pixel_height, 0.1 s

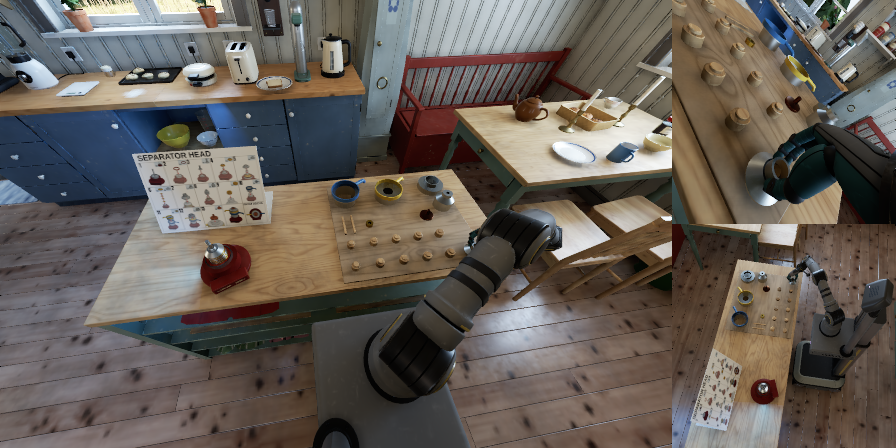R 499 681 429, 0 100 0, -45 0 90, 23, tips 13 20 104, 20 55 106, 5 57 105. Base. Head -8 52. Camera 725, 0 79 62, 100 0 0

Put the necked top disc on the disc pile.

R475245048500500500485t501511498i499494498m500495498 B500500500
